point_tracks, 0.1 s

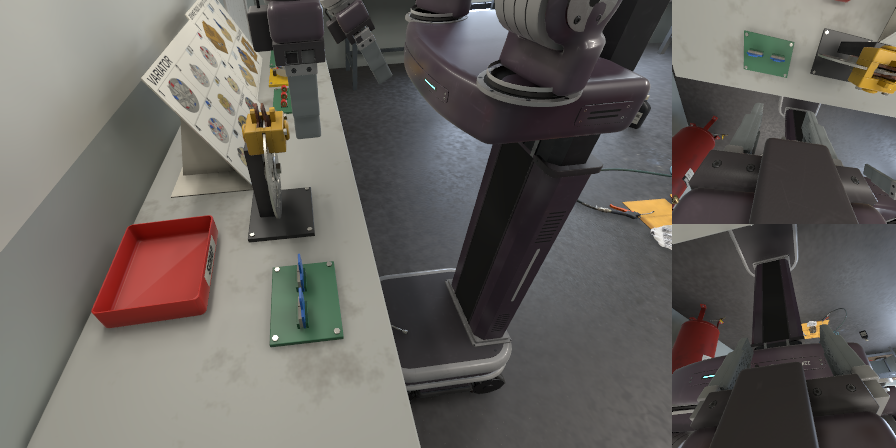R 81 -311 685, 53 59 61, -11 -67 73, 94. L -36 -133 424, 5 73 68, -11 -67 73, 56. Base. Camera 1303, -4 -73 -68
0: (345.1, 4.0, 0.611)
1: (382.4, 74.1, 0.643)
2: (371.1, 54.4, 0.727)
10: (292.3, -2.9, 0.342)
11: (303.7, 100.1, 0.451)
12: (307.1, 128.2, 0.396)
base: (0.000, 0.000, 0.000)

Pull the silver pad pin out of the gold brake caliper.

0: (345.3, 3.9, 0.611)
1: (382.6, 74.0, 0.643)
2: (371.3, 54.3, 0.727)
10: (292.8, -3.1, 0.342)
11: (304.1, 99.9, 0.451)
12: (307.4, 128.0, 0.396)
base: (-0.011, 0.000, 0.000)
